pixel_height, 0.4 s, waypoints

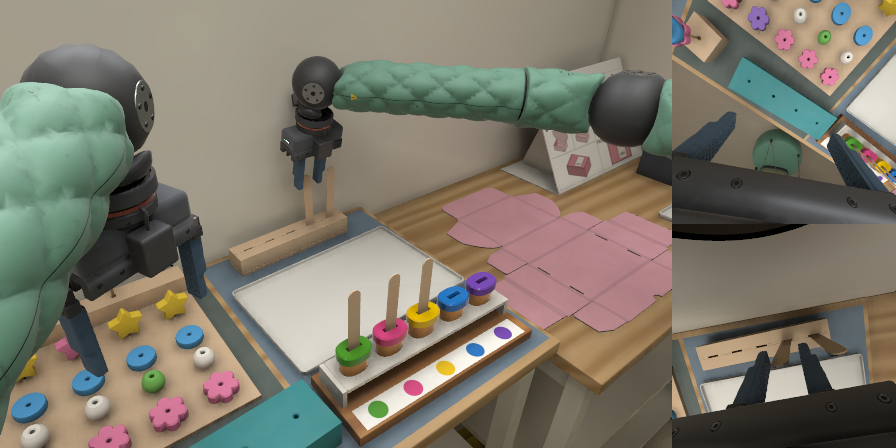R -61 455 886, -12 98 16, 80 0 61, 35. L -181 328 350, 0 100 0, 53 0 85, 110. Camera 601, -1 54 84, 100 1 0

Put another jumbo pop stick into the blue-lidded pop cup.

R307179145500500500478 L148319273
